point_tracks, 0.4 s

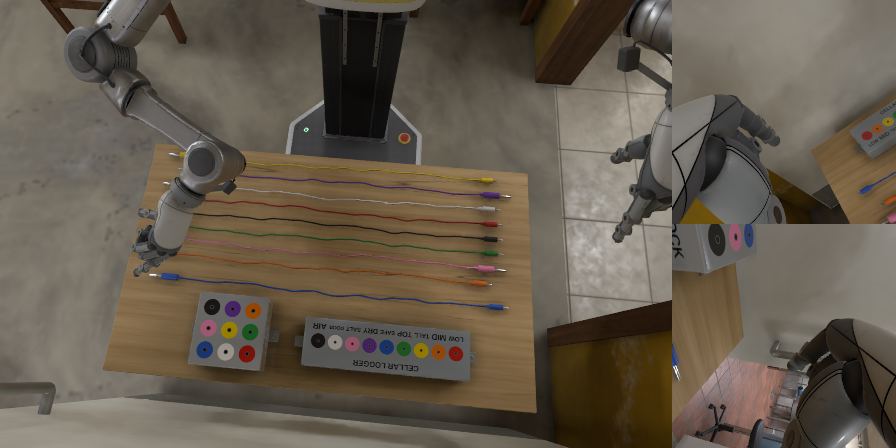R -382 37 917, -82 20 53, 1 94 -34, 73, tips 9 -10 133, 17 110 135, 7 47 80, -11 43 71. L 405 -42 666, 1 31 95, 10 -95 31, 74, tips 9 10 133, 17 -112 134, 6 -47 81, -10 -43 71. Base. Camera 1045, -1 -31 -95
0: (181.1, 229.7, 0.853)
1: (145.0, 219.6, 0.933)
2: (138.9, 264.3, 0.901)
3: (0.009, -0.010, 0.133)
4: (0.017, 0.110, 0.135)
5: (0.007, 0.047, 0.080)
6: (-0.011, 0.043, 0.071)
10: (673.8, 156.6, 0.552)
11: (613.5, 164.3, 0.680)
12: (619.1, 224.6, 0.651)
13: (0.009, 0.010, 0.133)
14: (0.017, -0.112, 0.134)
15: (0.006, -0.047, 0.081)
16: (-0.010, -0.043, 0.071)
base: (0.000, 0.000, 0.000)

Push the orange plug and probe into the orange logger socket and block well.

0: (177.1, 227.6, 0.868)
1: (145.6, 212.2, 0.951)
2: (135.5, 256.1, 0.922)
4: (0.017, 0.112, 0.135)
5: (0.006, 0.047, 0.081)
10: (674.0, 156.7, 0.552)
11: (613.6, 164.4, 0.680)
12: (619.2, 224.6, 0.651)
14: (0.017, -0.112, 0.135)
15: (0.007, -0.047, 0.080)
